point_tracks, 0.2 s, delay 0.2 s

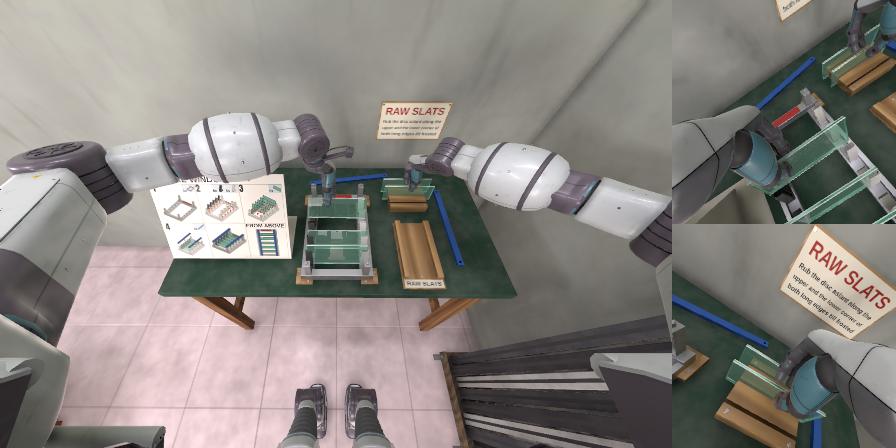R 295 -157 886, 0 58 82, 0 -82 58, 16, tips 21 39 153, 34 76 154, 9 76 154. L -28 -80 763, 3 86 50, -8 50 -86, 0, tips 22 -49 153, 33 -70 155, 9 -67 154. Base. Head 0 54. Camera 728, 0 -58 -81
0: (418.9, 158.6, 0.788)
1: (410.6, 186.6, 0.875)
2: (408.9, 180.0, 0.896)
3: (0.021, 0.039, 0.153)
4: (0.034, 0.076, 0.154)
5: (0.009, 0.076, 0.154)
10: (325.0, 164.3, 0.703)
11: (326.6, 200.6, 0.754)
12: (327.2, 198.2, 0.772)
13: (0.022, -0.049, 0.153)
14: (0.033, -0.070, 0.155)
15: (0.009, -0.067, 0.154)
base: (0.000, 0.000, 0.000)
head: (0.002, 0.951)

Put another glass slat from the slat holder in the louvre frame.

0: (417.3, 163.4, 0.805)
1: (409.3, 190.4, 0.892)
2: (407.7, 184.0, 0.913)
4: (0.034, 0.076, 0.155)
10: (323.8, 164.2, 0.701)
11: (326.3, 200.5, 0.753)
12: (327.1, 198.1, 0.770)
13: (0.021, -0.068, 0.146)
14: (0.031, -0.059, 0.151)
15: (0.009, -0.060, 0.150)
